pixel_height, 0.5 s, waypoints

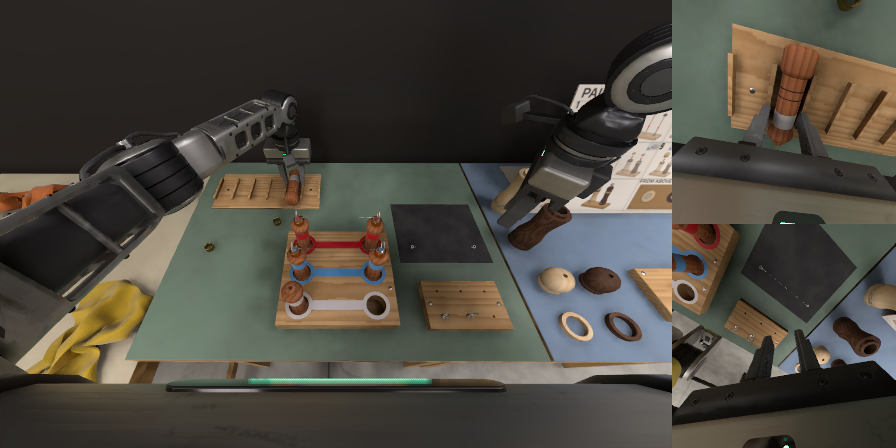R 290 293 229, 0 100 0, 64 0 77, 30. L -122 458 481, 0 100 0, -100 0 1, 39. Base. Head 0 55. Camera 489, 0 82 57, 100 0 0

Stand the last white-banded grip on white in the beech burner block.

R510212196 L293177036500500500461 B500500500
